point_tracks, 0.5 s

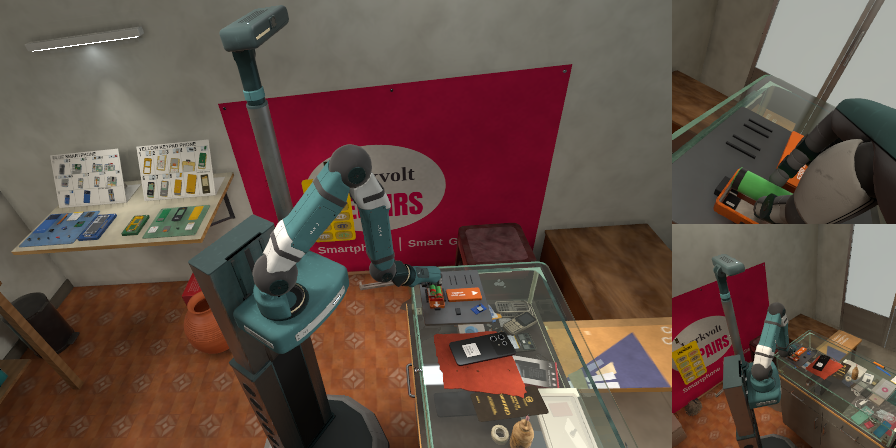R 306 193 1315, 33 50 80, 94 -22 -25, 5, tips 16 32 125, 16 59 126, 7 45 63. Base. Camera 2043, -13 -78 -61
0: (425.2, 268.0, 1.218)
1: (427.0, 284.0, 1.318)
2: (434.8, 282.6, 1.311)
3: (0.016, 0.032, 0.125)
4: (0.016, 0.059, 0.126)
5: (0.007, 0.045, 0.063)
base: (0.000, 0.000, 0.000)

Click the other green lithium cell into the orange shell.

0: (424.6, 270.0, 1.224)
1: (427.2, 285.7, 1.323)
2: (433.4, 284.6, 1.318)
3: (0.017, 0.039, 0.123)
4: (0.017, 0.052, 0.124)
5: (0.007, 0.045, 0.064)
